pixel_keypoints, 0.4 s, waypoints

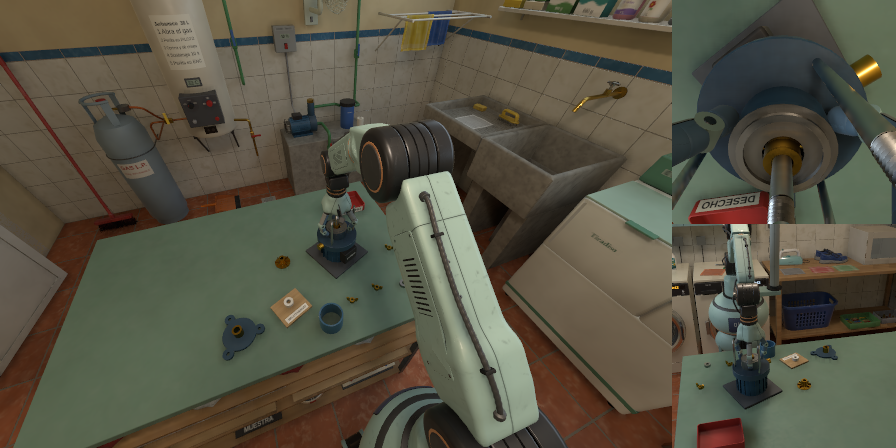R 1 9 850, 0 70 71, -93 -25 25, 68, tips 0 -43 146, 36 21 147, -36 20 147. Base. Camera 1573, 0 -70 -71

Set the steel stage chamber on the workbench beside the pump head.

R499457487509502491490495486t500514497i482489495m517490495
